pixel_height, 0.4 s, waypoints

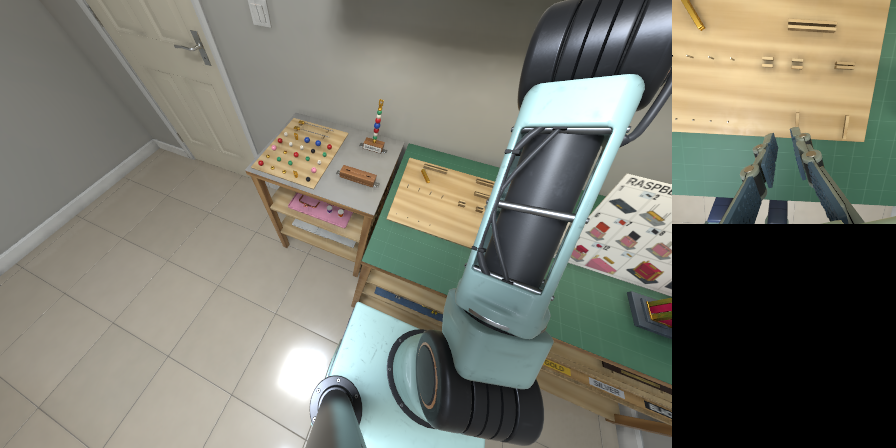R 483 548 394, 0 100 0, 100 0 -9, 22. Base. Camera 720, 0 85 52, 100 0 0

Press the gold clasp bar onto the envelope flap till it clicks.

B500525501
